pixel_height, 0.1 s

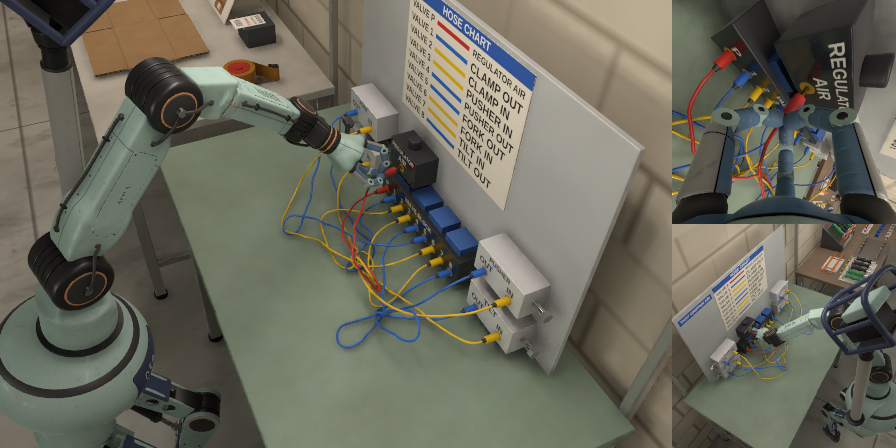R 104 957 1150, 76 65 4, 50 -55 -67, 1, tips 0 -8 133, 6 4 130, -7 7 134. Base. Camera 1105, 0 70 72, 100 0 0

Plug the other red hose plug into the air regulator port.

R383175147500500500499t500506497i498499499m506494494
